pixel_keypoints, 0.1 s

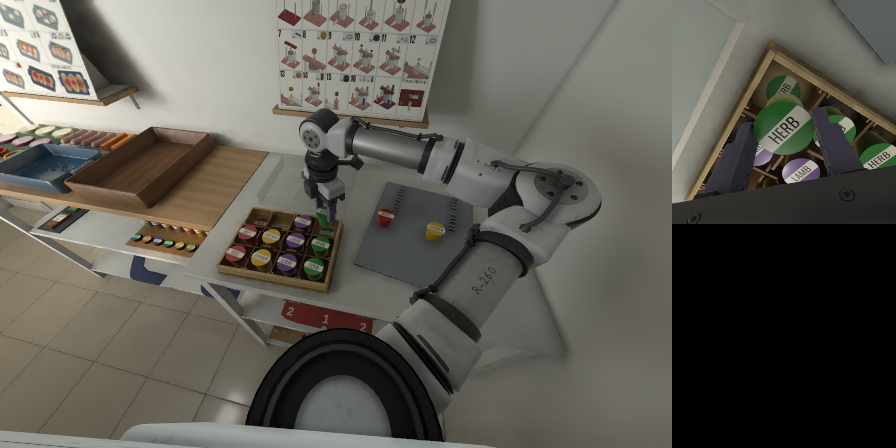R -29 -34 602, 0 65 76, 56 63 -54, 48. Base. Camera 534, 0 -65 -76

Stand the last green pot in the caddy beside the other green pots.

R486428511483473506494492514
